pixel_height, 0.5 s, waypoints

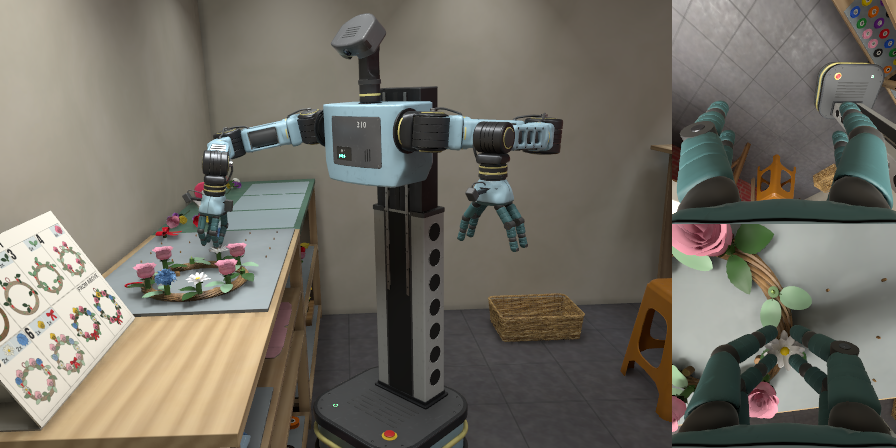R -369 422 1522, -15 99 3, 18 0 98, 12, tips 19 -14 131, 19 14 131, -19 13 131, -19 -16 132. L 325 355 1189, 0 100 0, -68 0 73, 112, tips 19 66 131, 19 -66 131, -19 -66 131, -19 66 131. Base. Camera 513, -1 25 97, 100 5 0

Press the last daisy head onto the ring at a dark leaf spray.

R212236092500500498541t500479500i500521500m500533500r500474497 L490237158500500500500 B500500500
